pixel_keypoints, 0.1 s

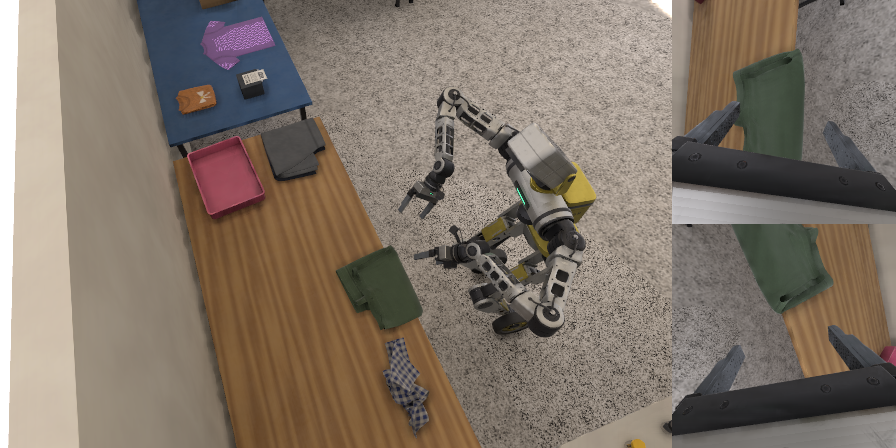R 296 -45 1736, -49 77 41, -79 -19 -58, 110. L 335 128 1626, -62 21 76, 79 19 59, 110. Base. Camera 2393, -5 -52 -85

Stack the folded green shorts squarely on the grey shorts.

R592444500586486500563476500 L618543500602555500579547500 B494500552
